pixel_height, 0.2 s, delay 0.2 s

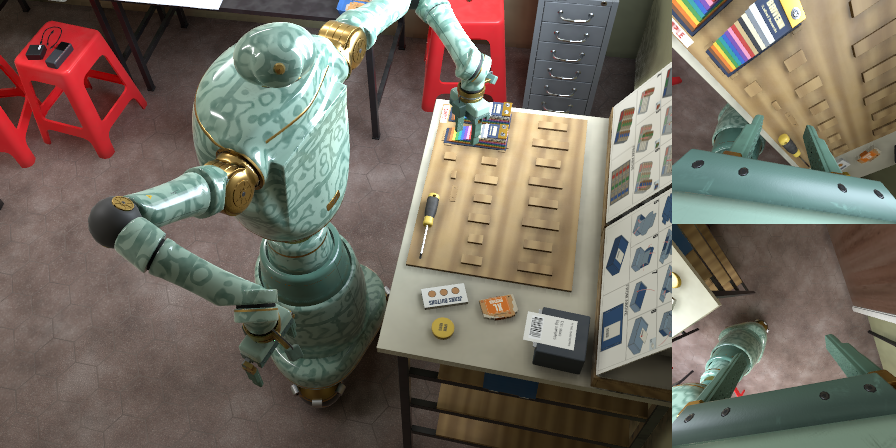R -254 1373 652, 0 100 0, -52 0 -86, 110. L 203 1542 1355, -5 98 -17, 51 -12 -85, 56. Base. Camera 1701, -8 82 57, 100 9 0

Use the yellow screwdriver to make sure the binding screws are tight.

R273355328 L447165121479446524500 B500500500
